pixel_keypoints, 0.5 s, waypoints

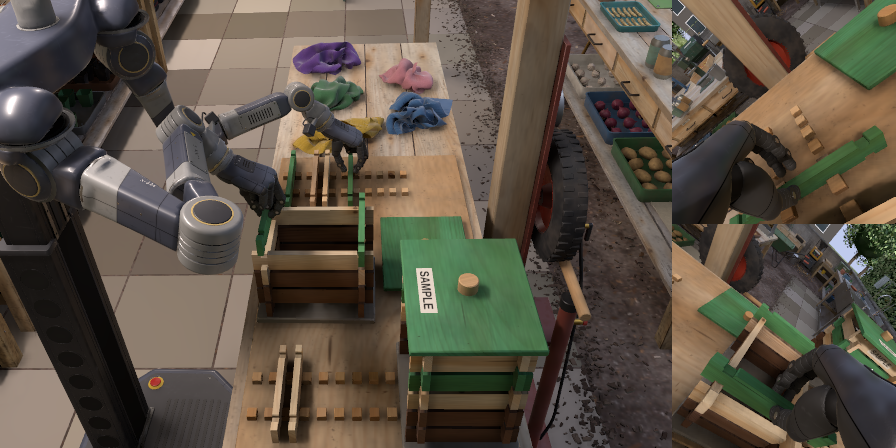R -142 -29 1287, 13 78 61, 99 -7 -13, 8, tips 15 36 124, 24 58 125, 6 58 126, -10 42 56, -22 42 51. L 37 -150 1690, 8 78 63, -100 5 7, 16, tips 16 -31 125, 24 -62 126, 7 -62 126, -10 -40 66, -22 -39 59. Base. Camera 1025, -3 -77 -63

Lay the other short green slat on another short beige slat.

R416410503424484503435482503t501509497i499496499m500496498r500500501l501500500 L510355499504414500521413499t500500500i500500500m500500500r500500500l500500500 B500500500
